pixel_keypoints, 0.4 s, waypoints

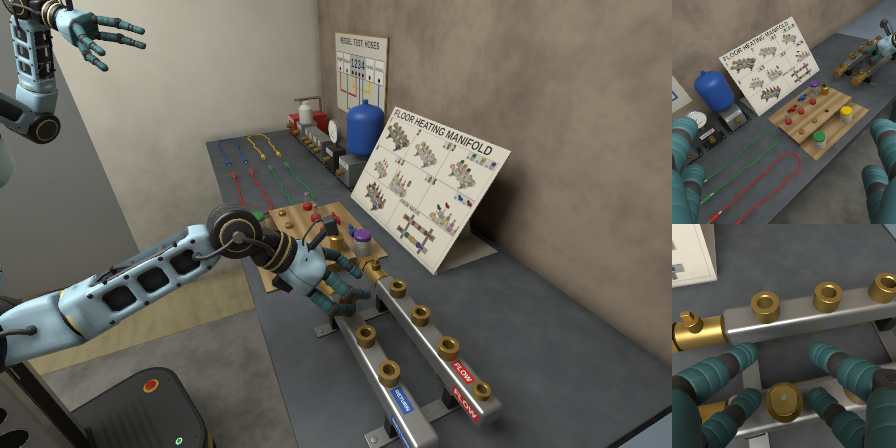R 27 110 569, 75 46 47, 20 52 -83, 33, tips 19 -25 131, 19 24 131, -19 25 131, -19 -25 131. L -499 -409 794, 90 42 9, -27 71 -65, 112, tips 19 66 131, 19 -66 131, -19 -66 131, -19 66 131. Base. Camera 514, -4 -84 -54

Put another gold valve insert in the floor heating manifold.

R449508491504543496512575488t500499500i500501500m500501500r500500499 L236200500 B500500500
